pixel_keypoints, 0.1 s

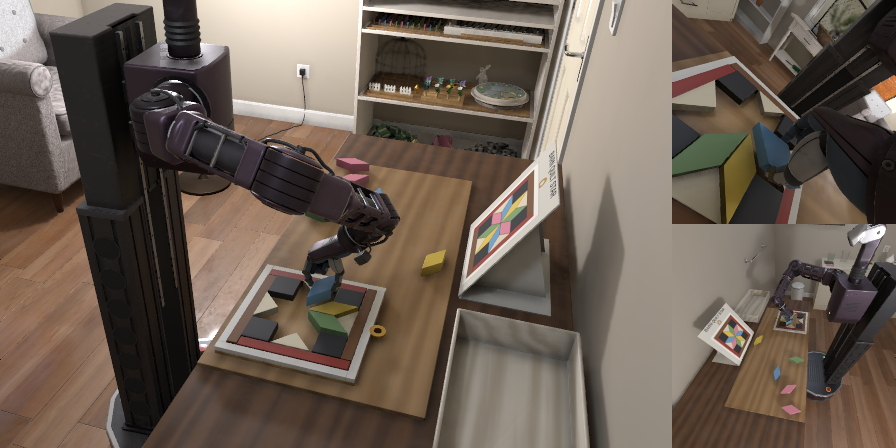R -27 119 1202, -4 84 54, -96 -18 21, 22, tips 13 15 105, 13 62 105, 5 36 58, -8 34 51, -18 33 47. Base. Camera 824, 3 -84 -54

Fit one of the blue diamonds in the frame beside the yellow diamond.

R487513502492590503479586501t501504499i500496499m500500501r500500500l500500500 B500500500
